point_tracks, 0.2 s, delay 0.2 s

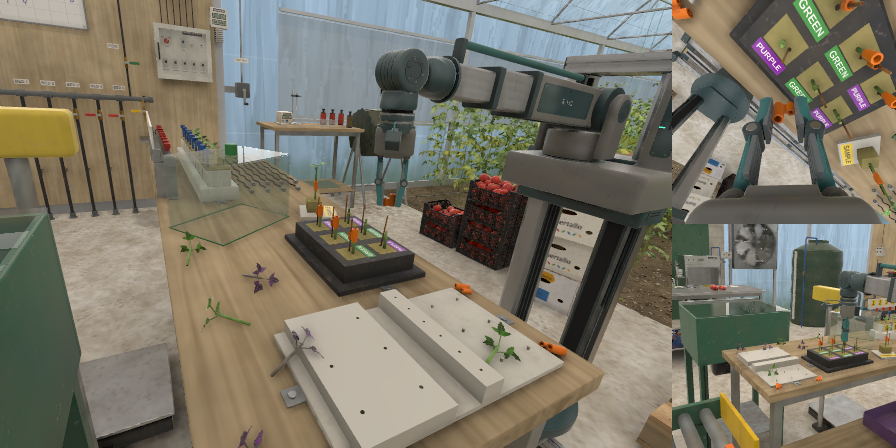R 106 -52 678, -4 94 34, -99 -9 14, 22. Camera 1174, 7 -93 -35
0: (394.4, 134.0, 0.637)
1: (399.4, 197.4, 0.675)
2: (377.7, 195.6, 0.681)

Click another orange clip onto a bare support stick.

0: (360.3, 124.9, 0.686)
1: (361.6, 185.7, 0.713)
2: (349.6, 181.6, 0.742)
